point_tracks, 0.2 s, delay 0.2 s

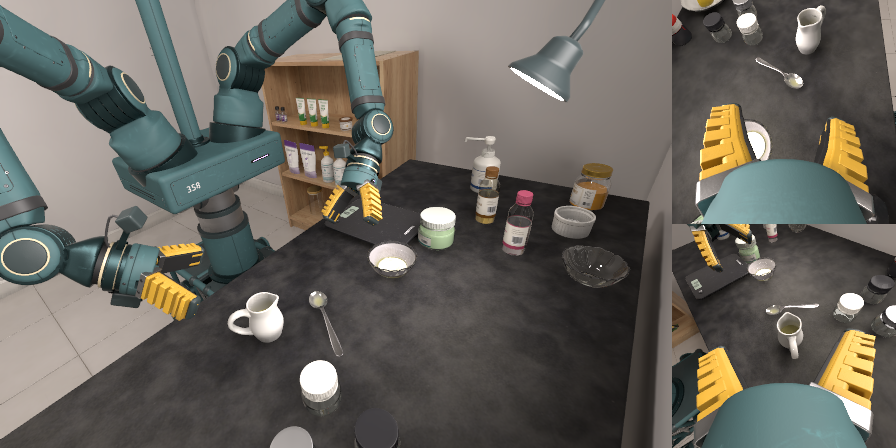R -204 84 505, 87 24 43, 29 45 -84, 87. L 26 -10 657, -25 94 -22, -74 -4 67, 73. Camera 459, -10 -85 -52
0: (106.4, 263.5, 0.454)
1: (200.9, 259.2, 0.550)
2: (197.0, 301.6, 0.460)
10: (362.7, 162.6, 0.683)
11: (330.9, 217.2, 0.688)
12: (367.4, 218.7, 0.626)

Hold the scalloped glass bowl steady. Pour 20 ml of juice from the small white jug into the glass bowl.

0: (136.4, 283.1, 0.462)
1: (219.3, 280.2, 0.567)
2: (223.5, 324.6, 0.479)
10: (384.4, 165.0, 0.748)
11: (357.9, 216.2, 0.748)
12: (391.7, 213.6, 0.681)
